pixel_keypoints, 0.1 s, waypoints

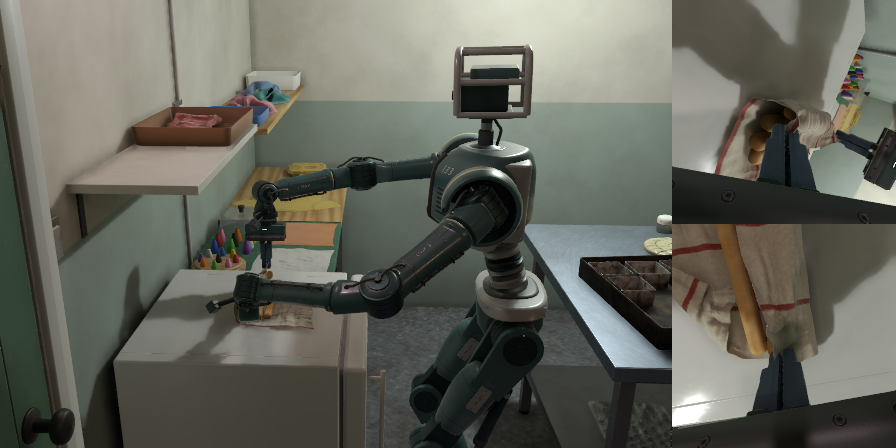R -199 114 1884, 0 98 22, -100 -1 3, 2. L -225 206 1657, -15 29 94, -11 -95 28, 2. Base. Camera 773, 0 -95 -32

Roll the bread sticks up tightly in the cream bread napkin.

R433496500439557500428557500 L415606497413615496414624498 B500500500
